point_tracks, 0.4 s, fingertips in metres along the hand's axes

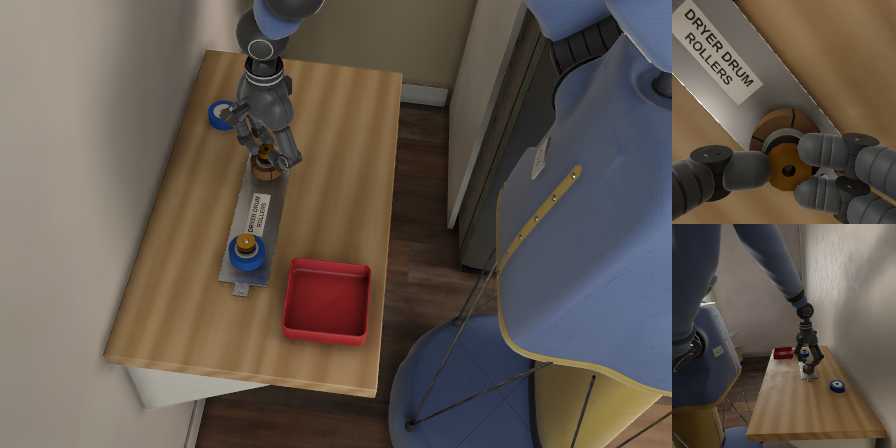R -120 -121 1205, -6 58 81, -65 -64 41, 15, tips 0 -19 156, 15 18 159, -15 18 158. Base. Camera 968, 6 -58 -81
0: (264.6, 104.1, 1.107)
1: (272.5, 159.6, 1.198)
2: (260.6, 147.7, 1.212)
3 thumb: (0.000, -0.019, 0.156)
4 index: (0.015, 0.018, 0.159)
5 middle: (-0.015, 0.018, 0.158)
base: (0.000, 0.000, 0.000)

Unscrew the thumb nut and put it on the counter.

0: (265.0, 102.5, 1.106)
1: (272.3, 153.5, 1.202)
2: (261.3, 150.9, 1.204)
3 thumb: (0.000, 0.000, 0.146)
4 index: (0.015, 0.001, 0.150)
5 middle: (-0.015, 0.002, 0.150)
